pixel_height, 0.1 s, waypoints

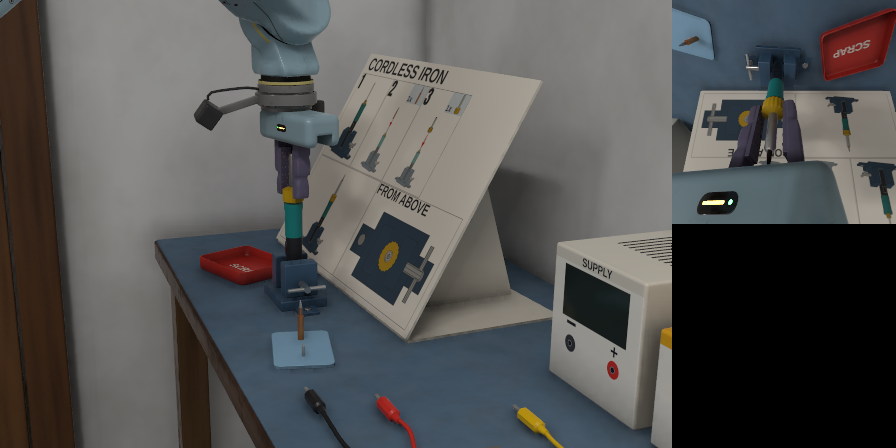R -57 221 1016, 0 100 0, -57 0 82, 22. Camera 359, 0 26 97, 100 0 0

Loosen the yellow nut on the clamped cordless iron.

R283184138500419500478
